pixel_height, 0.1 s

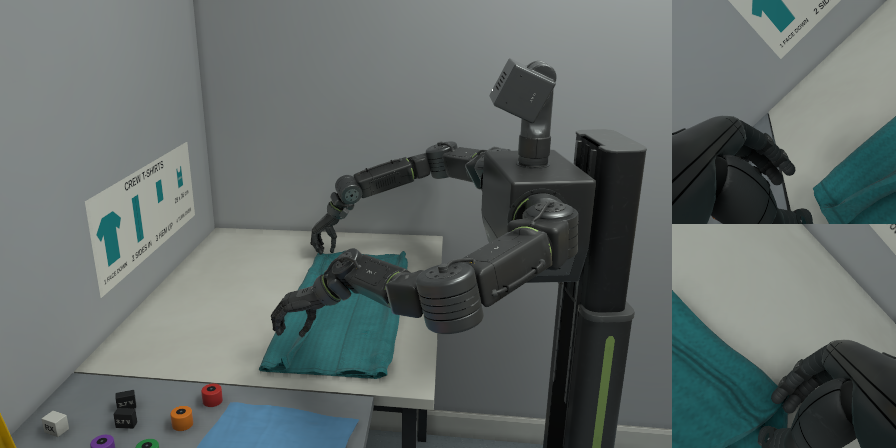R -49 745 1826, 15 99 -3, -97 15 17, 21, tips 13 23 104, 17 56 105, 3 56 105, -11 56 102, -23 58 92. L -109 674 1216, -24 97 4, 95 25 -17, 30, tips 13 -18 104, 18 -60 106, 3 -61 105, -11 -61 103, -23 -63 92. Base. Camera 775, -1 34 94, 100 3 0

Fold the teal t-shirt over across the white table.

R329241054500500500501t500500500i501500500m500500501r500500500l500500500 L291328101500500500499t500500500i500500500r500501500l500500500 B500500500
